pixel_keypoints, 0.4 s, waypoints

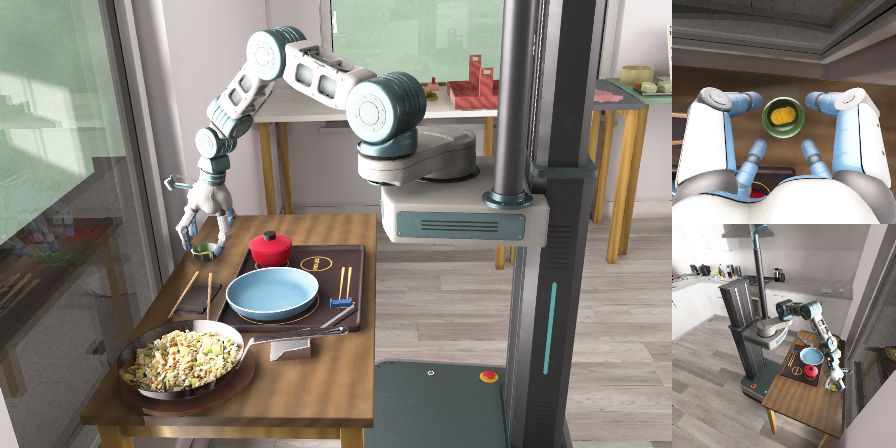R -321 38 1567, -19 87 45, 68 -22 70, 81, tips 0 -50 157, 50 0 158, 0 50 157, -50 0 157. Base. Camera 693, -4 -92 -40

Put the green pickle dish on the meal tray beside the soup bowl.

R374471507354542510384527506t500500500i500500500m500500500r500500500 B500500500
